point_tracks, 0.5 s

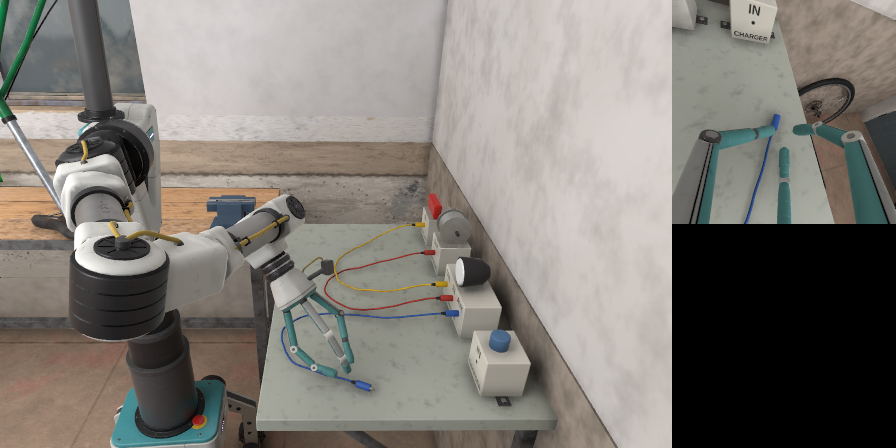R 12 263 885, 55 84 2, -56 38 -73, 30, tips 0 -21 199, 19 10 200, -18 11 199. Base. Camera 696, 1 -88 -47
0: (306.0, 310.6, 0.883)
1: (348.6, 356.6, 0.903)
2: (333.8, 372.7, 0.866)
3: (0.000, -0.021, 0.199)
4: (0.019, 0.010, 0.200)
5: (-0.018, 0.011, 0.199)
base: (0.000, 0.000, 0.000)

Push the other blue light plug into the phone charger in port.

0: (320.0, 325.5, 0.892)
1: (361.7, 371.1, 0.912)
2: (347.4, 387.4, 0.876)
3: (0.000, -0.022, 0.199)
4: (0.018, 0.010, 0.199)
